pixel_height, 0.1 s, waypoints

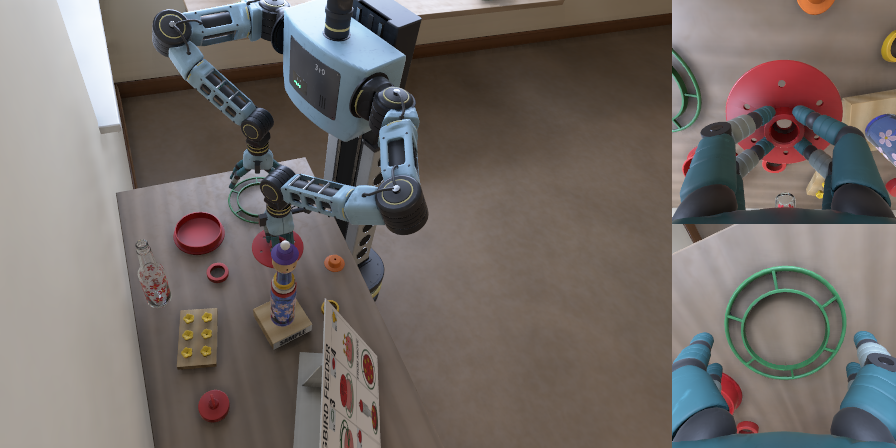R -120 1091 1034, 0 100 0, 100 0 5, 112, tips 18 -77 125, 19 77 125, -19 77 124, -19 -77 125. L -46 1056 791, 0 100 0, 37 0 -93, 16, tips 19 16 129, 19 -17 130, -19 -17 129, -19 17 130. Base. Camera 1162, 8 77 63, 99 -10 0

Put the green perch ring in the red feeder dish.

R258185057500500500500t500500500i500500500m500500501r500500500 L277242107500500500485t498487495i502526486m502525488r502473486 B501500500
